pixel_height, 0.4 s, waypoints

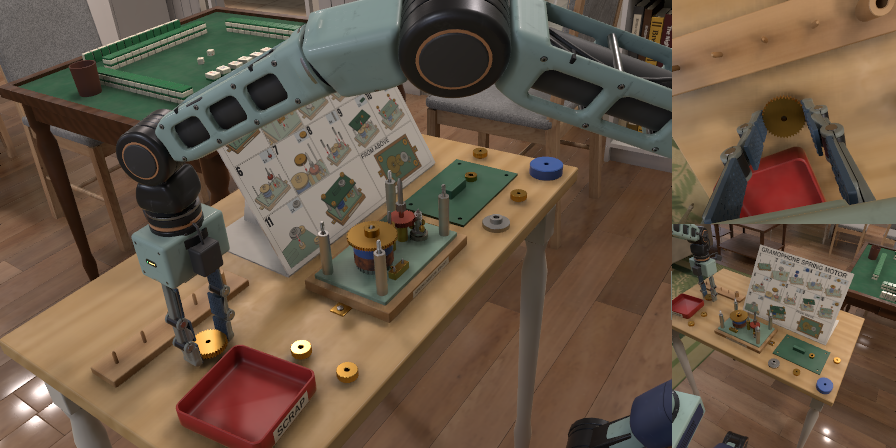R -227 585 683, 0 100 2, 61 -1 79, 45. Camera 611, -5 53 85, 100 10 0

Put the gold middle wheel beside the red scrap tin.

R207337025500500500517
